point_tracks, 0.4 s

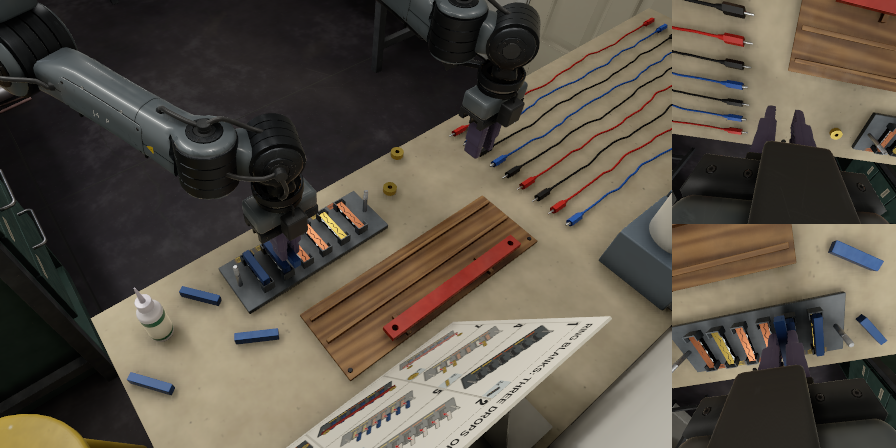R -78 36 774, 0 61 80, -81 47 -36, 11. L 249 -137 863, 0 60 80, -80 48 -36, 22. Base. Camera 710, 0 -60 -80
0: (278.2, 195.8, 0.679)
1: (293.3, 241.1, 0.780)
2: (276.5, 250.6, 0.769)
10: (496.1, 87.0, 0.767)
11: (470.0, 148.9, 0.855)
12: (486.8, 138.8, 0.870)
base: (0.000, 0.000, 0.000)

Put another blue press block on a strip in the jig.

0: (290.2, 183.4, 0.706)
1: (300.6, 230.1, 0.805)
2: (290.2, 236.0, 0.798)
10: (496.2, 87.0, 0.767)
11: (470.0, 149.0, 0.855)
12: (486.9, 138.9, 0.870)
